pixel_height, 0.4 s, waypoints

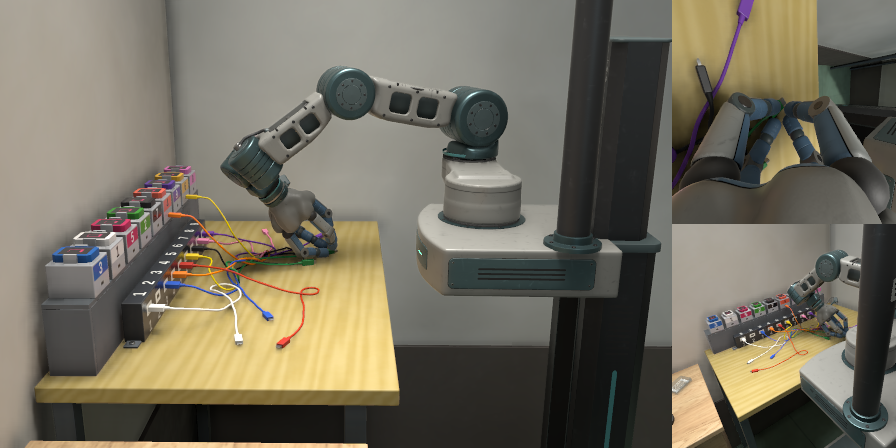R -21 452 1453, 62 72 30, 63 -23 -75, 11, tips 0 -19 158, 14 0 158, 0 11 158, -19 0 157. Base. Camera 479, 0 27 96, 100 0 0

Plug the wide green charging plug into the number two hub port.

R326242027500500500494t500502499i491500498m500493498r502500499 B500500500
